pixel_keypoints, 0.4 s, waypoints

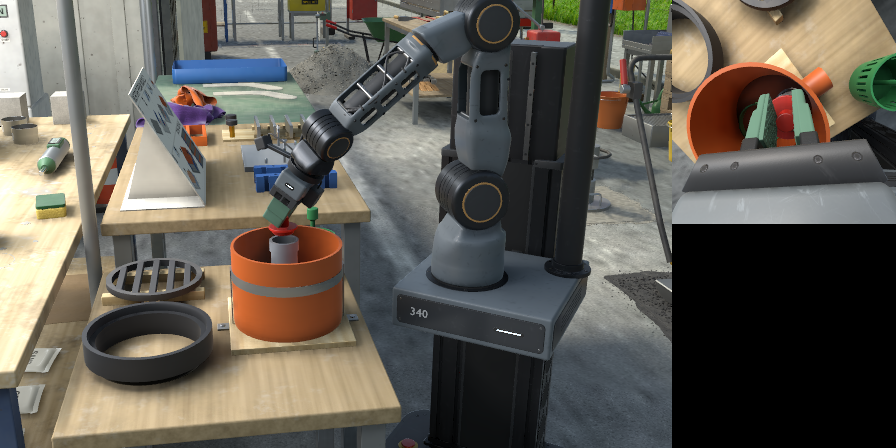R -109 -18 1469, -50 74 45, 34 -32 89, 20. Base. Camera 668, 0 -94 -33

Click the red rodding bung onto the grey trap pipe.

R472424503439499508443494496 B500500500
